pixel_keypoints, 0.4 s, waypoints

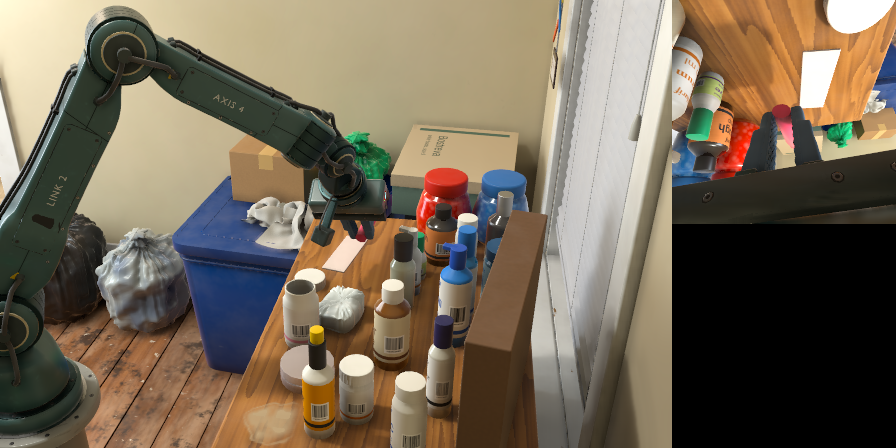R 41 11 1185, 22 49 85, -96 -3 27, 16. Camera 656, -1 -88 -48

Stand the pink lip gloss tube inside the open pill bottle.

R490397466515489450502493443
